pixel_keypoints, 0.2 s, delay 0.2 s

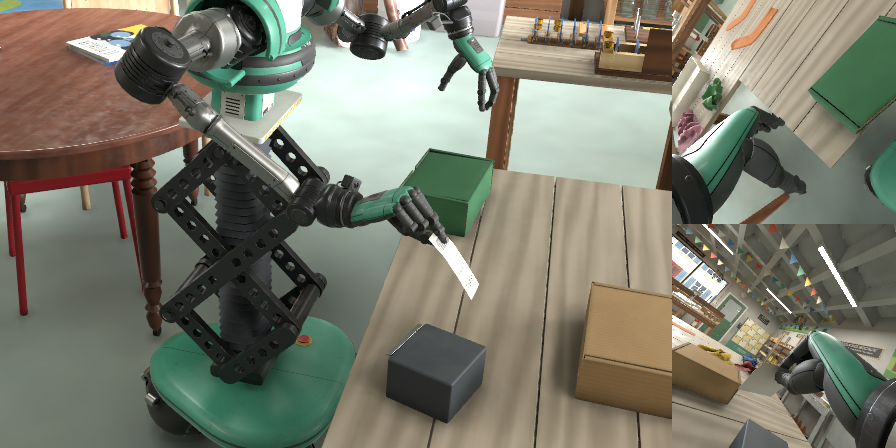R 160 23 1417, 74 67 -6, 52 -63 -57, 0, tips 15 41 124, 17 51 125, 6 45 63, -10 43 55, -22 42 51. L 294 -295 2096, -20 80 57, -82 -45 34, 96, tips 15 9 124, 21 -101 126, 4 -104 125, -12 -105 122, -28 -103 102. Base. Camera 1710, 3 -88 -48

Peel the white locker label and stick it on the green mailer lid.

R564393533616469545624457546t506512496i502487495m500500500r500500500l501499500 L640239492610292499644325490t500498501i500501499m500504500r500504500l501503503 B500500500
